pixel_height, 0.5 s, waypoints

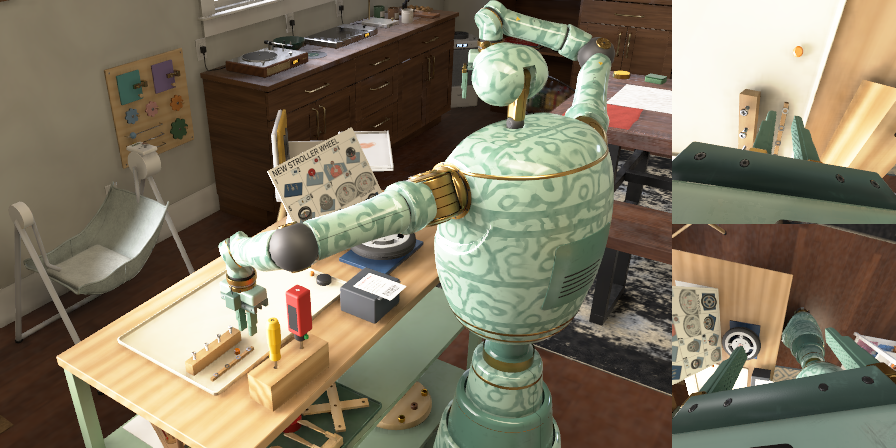R 405 600 1862, 0 100 0, 98 0 -21, 110. L -240 978 1312, 0 100 -1, 79 -1 -62, 23. Base. Camera 1050, -1 47 88, 100 3 0

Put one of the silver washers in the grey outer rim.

R485093449 L249344022500496501500 B500500500
